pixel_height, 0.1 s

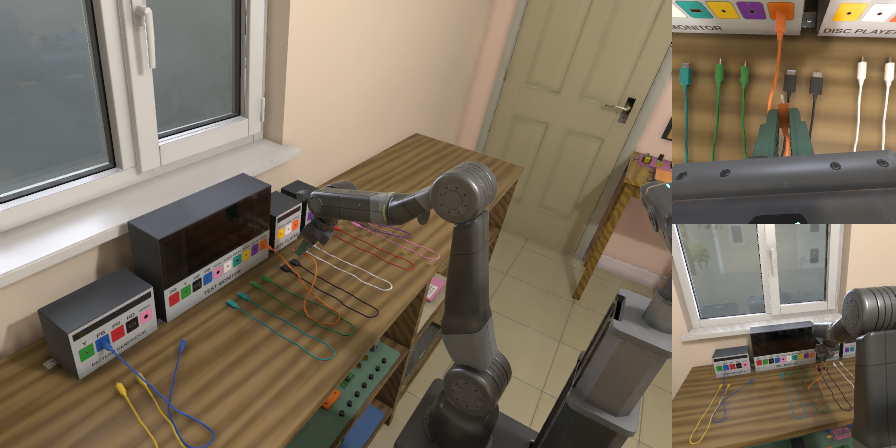R -12 753 1084, -38 91 18, 45 1 89, 10. Base. Camera 851, 6 52 85, 99 -11 0

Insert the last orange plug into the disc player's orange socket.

R305242092501506500490 B500500500
